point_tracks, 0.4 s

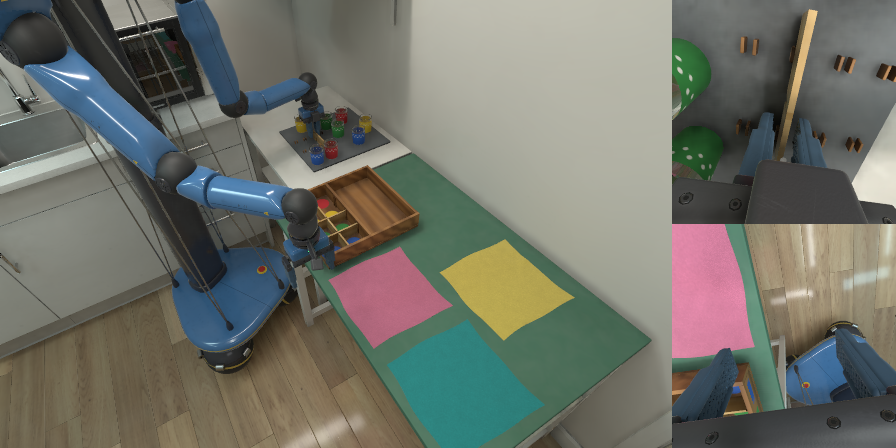R -61 119 952, 7 70 71, -86 40 -31, 94. L -93 -385 1624, 7 70 72, -87 39 -29, 22. Base. Camera 920, -7 -70 -71
0: (304.8, 238.7, 0.867)
1: (330.4, 261.0, 0.970)
2: (290.1, 281.3, 0.934)
10: (309.7, 106.4, 1.538)
11: (308.6, 133.8, 1.617)
12: (317.4, 130.7, 1.630)
base: (0.000, 0.000, 0.000)

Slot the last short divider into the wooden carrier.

0: (304.9, 238.6, 0.866)
1: (330.5, 261.0, 0.970)
2: (290.2, 281.3, 0.934)
10: (309.7, 106.4, 1.538)
11: (311.0, 133.0, 1.621)
12: (315.2, 131.5, 1.627)
